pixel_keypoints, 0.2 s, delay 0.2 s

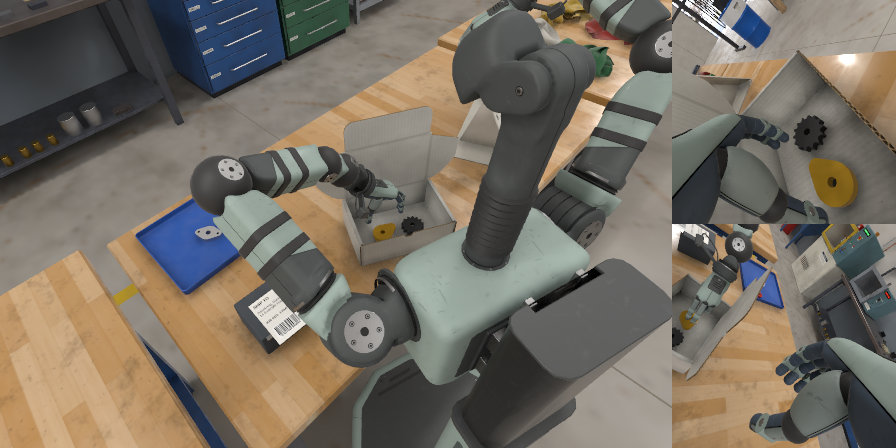R 317 -359 866, 7 65 76, -100 0 9, 44, tips 12 12 105, 18 68 105, 3 68 105, -11 68 102. L 118 -25 972, 7 64 76, -90 37 -23, 73, tips 12 3 104, 20 -81 105, 5 -85 105, -8 -34 50. Base. Camera 814, -7 -64 -76

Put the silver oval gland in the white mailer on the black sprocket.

R656165500661253500627254500t500500500i500500500m500500500r500499500 L520412420505483426537460430t500501500i500499500m500503500r500500504 B500500500
